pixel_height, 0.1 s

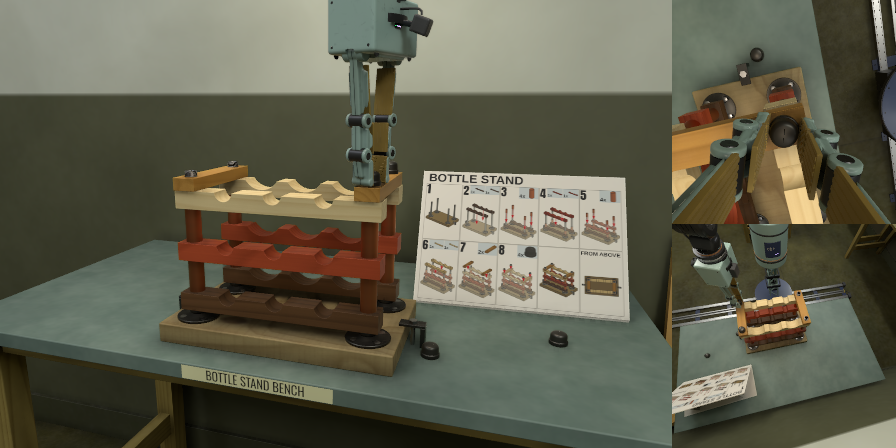R 54 94 784, 0 100 0, -61 0 -79, 31. Base. Camera 412, 0 23 97, 100 0 0

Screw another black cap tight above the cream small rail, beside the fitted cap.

R370166320500540500490 B500500500
